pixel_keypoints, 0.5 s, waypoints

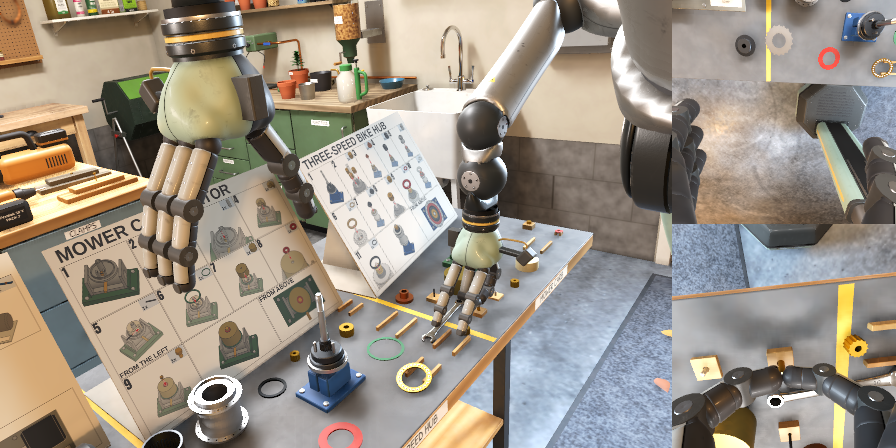R 248 140 933, 7 93 36, -67 31 -67, 0, tips 0 -11 129, 23 98 133, 0 7 131, -23 98 133. L -81 6 463, 11 92 38, 68 -35 65, 126, tips 0 76 145, 23 -74 147, 0 -74 147, -23 -74 147. Base. Camera 535, -11 -92 -39

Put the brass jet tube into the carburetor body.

R642496504t500505497i500490507m500491495r500490507 L379300499466468500332559500 B500500500
